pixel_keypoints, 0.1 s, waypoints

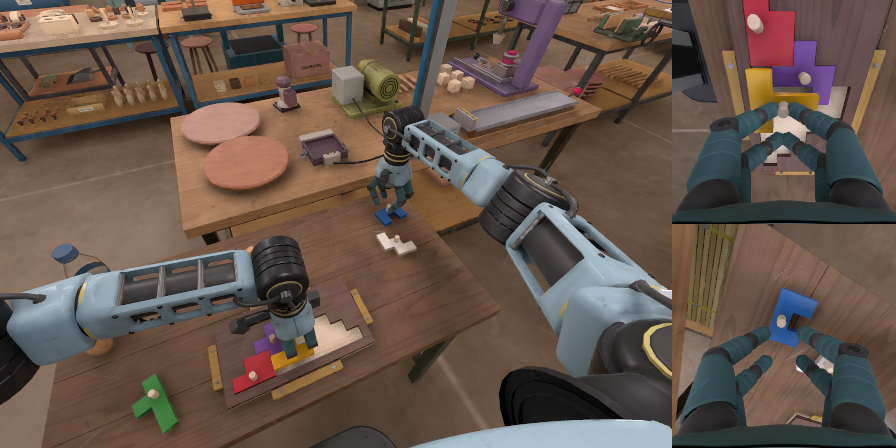R 138 -61 774, -1 67 74, 77 47 -42, 26, tips 18 -21 131, 19 21 131, -19 22 131, -19 -22 131. L -74 205 542, 0 66 75, -39 -69 61, 6, tips 19 10 130, 19 -12 130, -19 -6 128, -19 4 128. Base. Camera 605, 0 -66 -75

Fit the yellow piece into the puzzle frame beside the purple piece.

R557409503544459501556468506t500500500i500500500m500500500r500500500 L454623516460658511463672517t500485493i500525486m500517490r500483490 B500500500
